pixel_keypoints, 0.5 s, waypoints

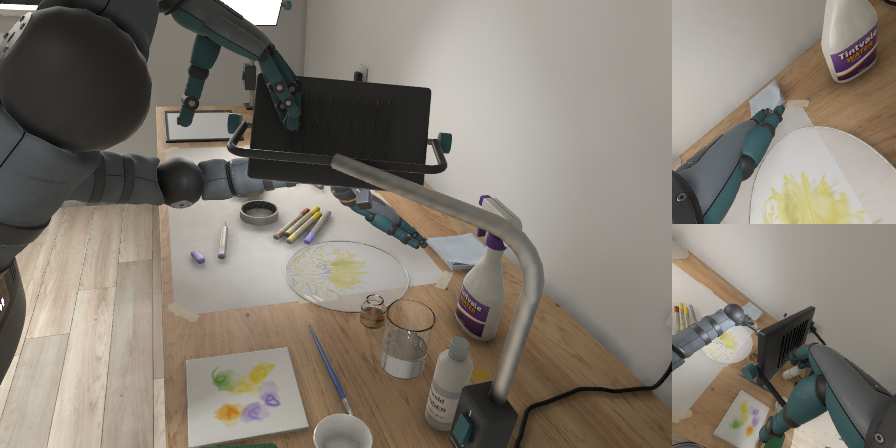R -115 -126 591, -8 87 48, 95 -8 30, 96, tips 15 -12 123, 21 106 124, 4 106 125, -13 107 122, -28 104 102. L 75 61 975, -11 87 47, -93 7 -36, 30, tips 56 -104 74, 27 -143 97, 4 -154 101, -17 -142 102, -40 -123 85. Camera 1292, 8 -87 -48

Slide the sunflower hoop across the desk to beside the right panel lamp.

R400172500350338500450336500 L547463500519549495554543505t527544521i497507506m500508504r500499498l501499500
